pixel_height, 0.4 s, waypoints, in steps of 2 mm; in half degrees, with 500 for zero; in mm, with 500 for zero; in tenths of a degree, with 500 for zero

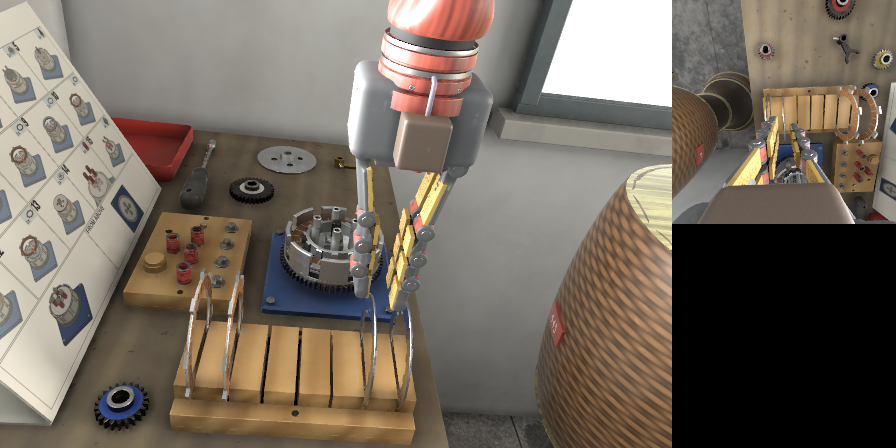R 73 282 356, 0 100 0, -100 0 -1, 18. Base. Camera 1256, 6 55 84, 99 -12 0

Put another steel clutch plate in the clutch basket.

R375299472500500500500 B500500500
